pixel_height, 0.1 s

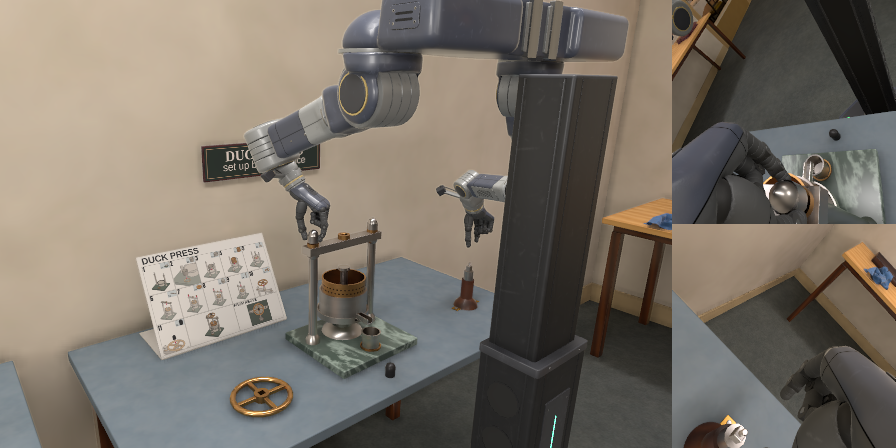R 455 510 1568, -1 100 0, 62 0 79, 31, tips 15 15 124, 15 79 125, 6 44 74, -10 40 66, -22 39 59. L -53 405 1263, 0 100 -1, -95 0 32, 14, tips 16 -27 125, 15 -67 125, 7 -45 63, -10 -43 56, -22 -42 51. Base. Camera 740, 1 28 96, 100 -2 0

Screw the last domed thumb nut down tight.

R472240230500500500501t499500500i500501500m500500500r500500500l500500499 L313235336500495500502t500501500i500497500m500500500r500501500l501500500 B500500500
